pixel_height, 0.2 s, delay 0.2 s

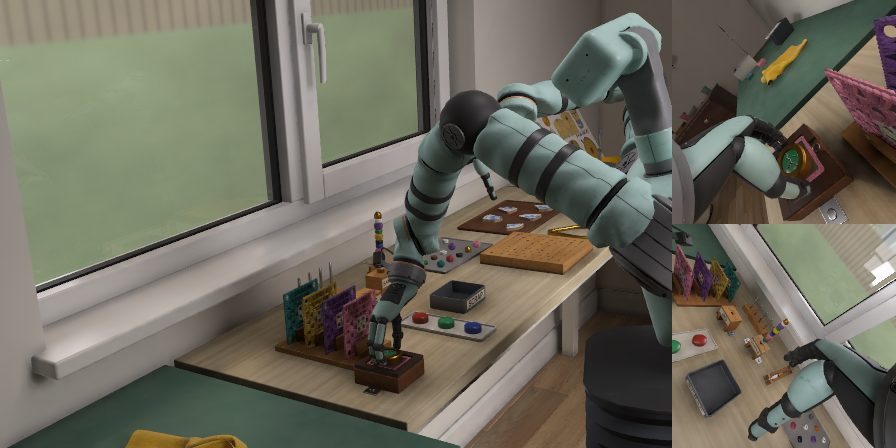R 242 405 1643, 0 100 0, -95 0 30, 81, tips 13 -10 103, 18 89 104, 3 90 105. L 49 572 1278, 0 100 0, 53 0 85, 54, tips 14 -5 104, 17 -73 105, 3 -71 105. Base. Camera 622, -2 26 96, 100 7 0

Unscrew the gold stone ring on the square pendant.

R467195216 L387350051500562500511t499505500i501495500m500493500 B500500500
